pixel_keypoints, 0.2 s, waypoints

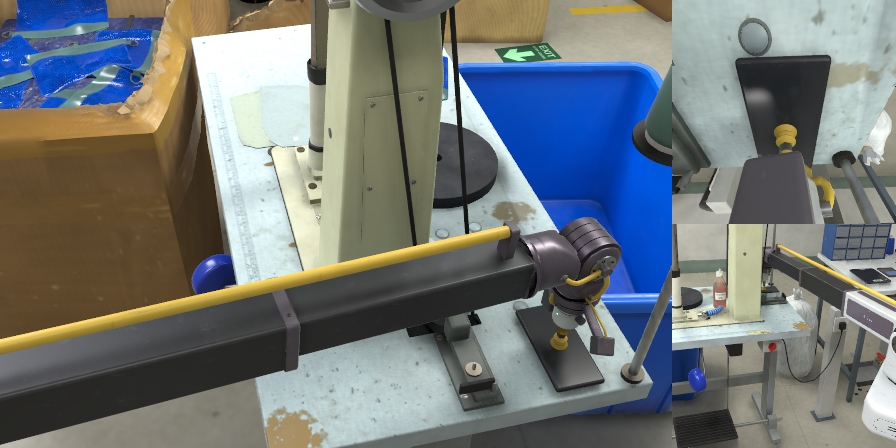R 326 174 1166, 0 73 68, 90 -29 31, 0. Camera 1690, 0 -73 -69

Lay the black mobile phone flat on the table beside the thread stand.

R736598504
